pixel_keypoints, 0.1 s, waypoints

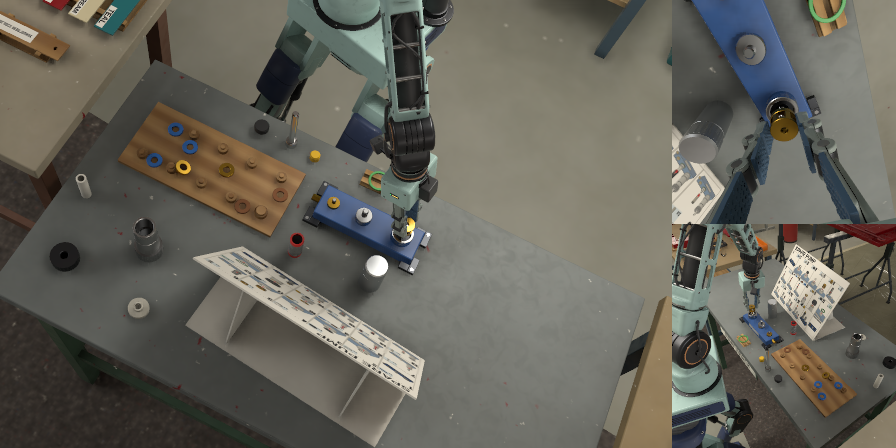R 136 -7 1546, 5 50 87, 57 -72 39, 31. Base. Camera 1495, 12 -40 -91

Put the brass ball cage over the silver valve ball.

R569452512561512512573489510 B500499500
